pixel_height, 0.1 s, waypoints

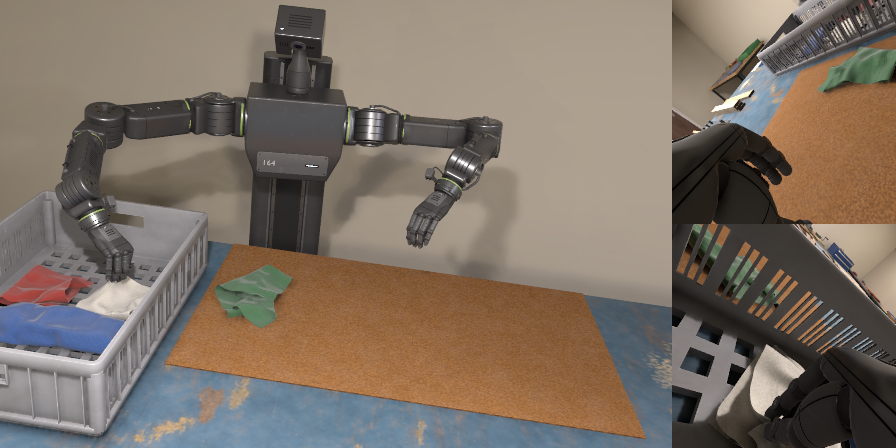R -390 760 1298, 5 100 -3, 86 -6 -51, 0, tips 12 31 106, 18 41 105, 3 41 105, -11 38 102, -24 40 92. L 258 659 1404, -9 99 -10, 65 14 75, 40, tips 13 -13 104, 17 -65 105, 4 -66 105, -11 -66 102, -23 -67 91. Base. Camera 807, 4 41 91, 99 -10 0

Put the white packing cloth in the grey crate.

R128274045501510501500t501512496i499495499m500498499r500500500l500501500 L418238148501499500501t500500500i500499500m500500500r500500500l500500500 B500500500
